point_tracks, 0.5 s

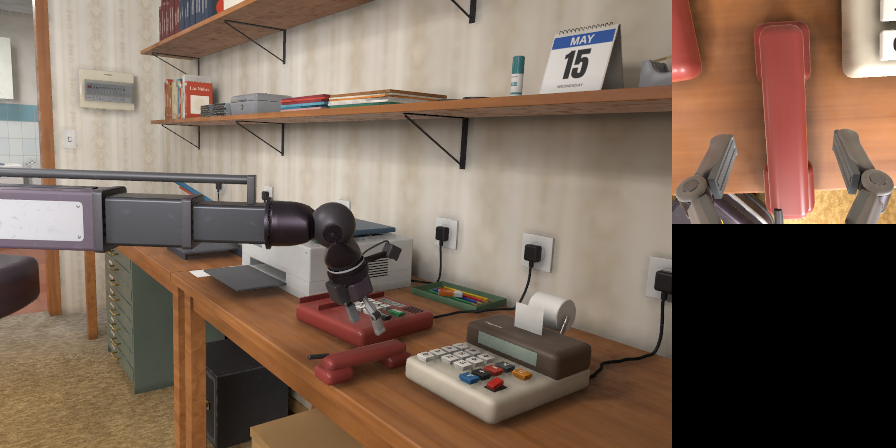R 54 174 922, 30 88 36, 56 15 -82, 60. Camera 392, 3 -99 -15
0: (345.6, 264.4, 0.879)
1: (352.5, 317.0, 0.955)
2: (380.4, 330.9, 0.890)

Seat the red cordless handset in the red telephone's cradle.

0: (344.7, 295.5, 0.887)
1: (351.4, 345.3, 0.963)
2: (378.9, 361.1, 0.898)
